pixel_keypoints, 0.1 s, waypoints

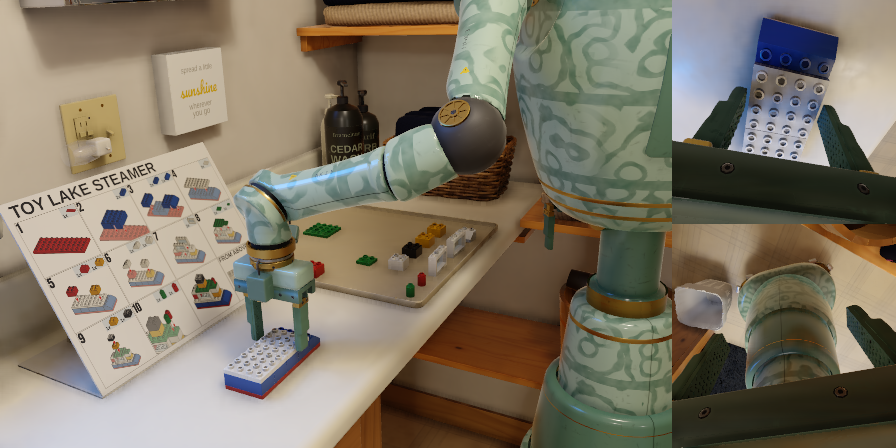R 498 34 1350, 5 94 34, 99 -8 10, 110. L -85 167 974, 5 94 33, 88 12 -47, 68. Base. Camera 522, -5 -94 -34

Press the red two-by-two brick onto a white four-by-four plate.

R743440500 L436539501467659502419642502 B500500500
